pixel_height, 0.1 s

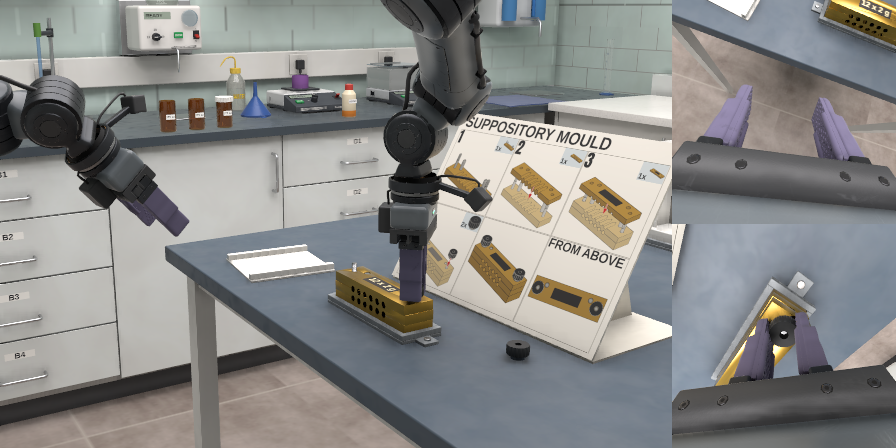R 103 370 1087, 0 100 0, -25 0 -97, 25. L -236 278 1111, 50 74 44, 66 0 -75, 64. Base. Camera 438, 0 25 97, 100 0 0

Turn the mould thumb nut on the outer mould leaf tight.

R413287068501553500491 L162217160 B500500500
